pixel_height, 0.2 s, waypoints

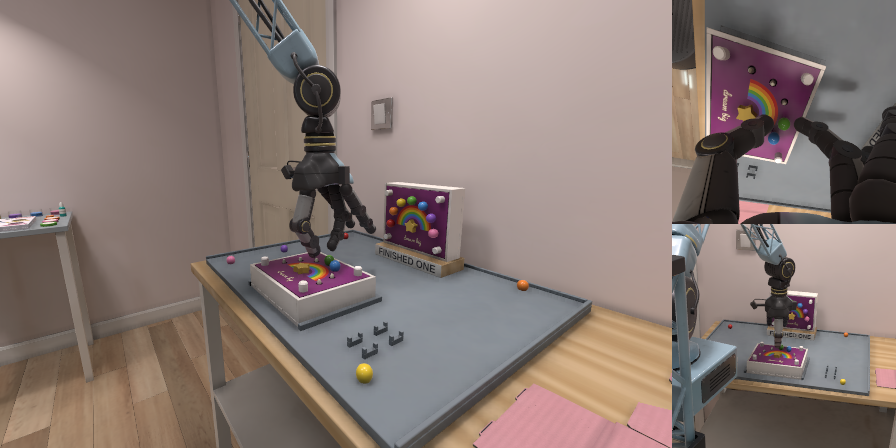R -26 173 609, 2 100 2, 66 -2 75, 27, tips 0 -26 176, 30 124 157, 0 24 178, -30 121 160. Camera 280, 0 22 98, 100 1 0

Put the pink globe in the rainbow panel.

R304236112500512500500t500500500i500500500m500500500r500504496
